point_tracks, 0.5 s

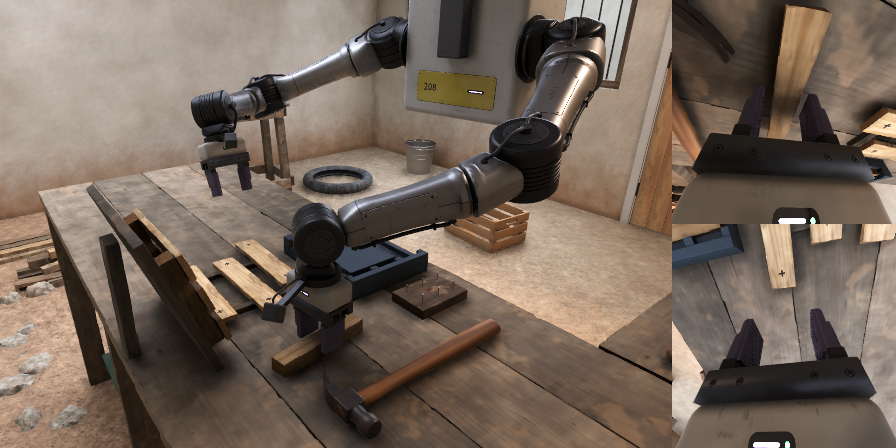R -232 -80 1085, 20 97 13, -81 24 -54, 60. L -26 173 767, 1 92 40, -69 -28 66, 46. Base. Camera 493, -1 -92 -40
0: (218.0, 133.2, 1.070)
1: (246.9, 183.3, 1.107)
2: (213.7, 190.5, 1.063)
10: (317.1, 265.6, 0.719)
11: (305.0, 324.2, 0.789)
12: (333.2, 342.3, 0.745)
base: (0.000, 0.000, 0.000)

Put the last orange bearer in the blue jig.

10: (317.1, 265.5, 0.719)
11: (314.5, 330.3, 0.774)
12: (323.0, 335.7, 0.760)
